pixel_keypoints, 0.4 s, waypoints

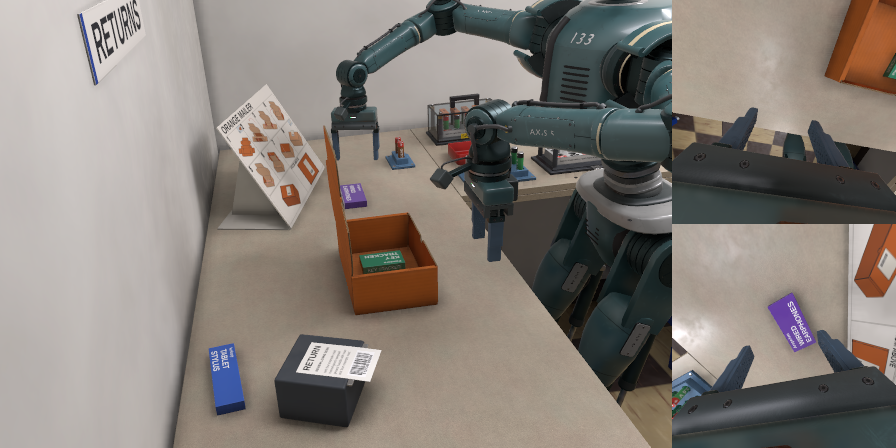R 53 -178 1666, 7 90 42, -98 -1 19, 89. L 251 31 1084, 7 89 44, -11 -43 89, 71. Base. Camera 681, -8 -90 -43

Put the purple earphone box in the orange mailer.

R511332514534395521493401506 L651428499641509498658546498 B500500500
